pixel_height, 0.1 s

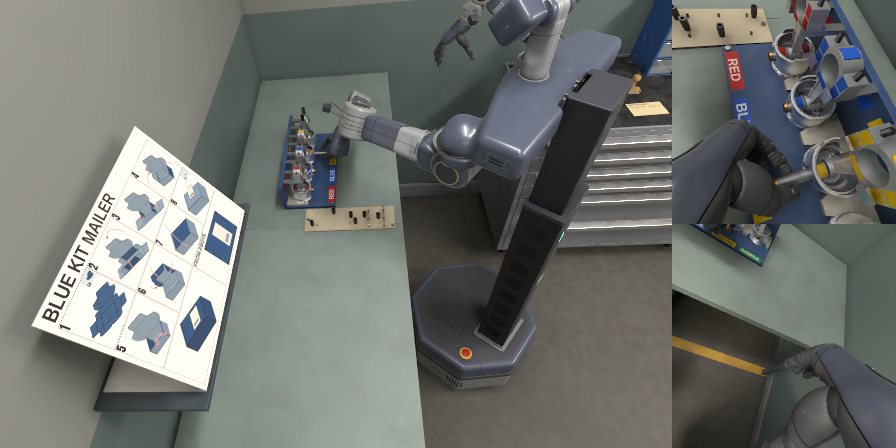R 354 832 1422, 25 97 -7, -93 26 27, 96, tips 15 -12 123, 21 106 124, 4 106 125, -13 107 122, -28 104 102. L -144 1032 1205, -60 68 41, 4 -49 87, 2, tips 16 -34 125, 16 -59 126, 7 -45 64, -10 -42 57, -22 -42 52. Base. Camera 1074, -7 77 64, 100 9 0

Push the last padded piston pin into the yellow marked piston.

R455059242500500500500 L320152042500500500498t501492498i501508498m500500500r500500500l500500500 B500500500
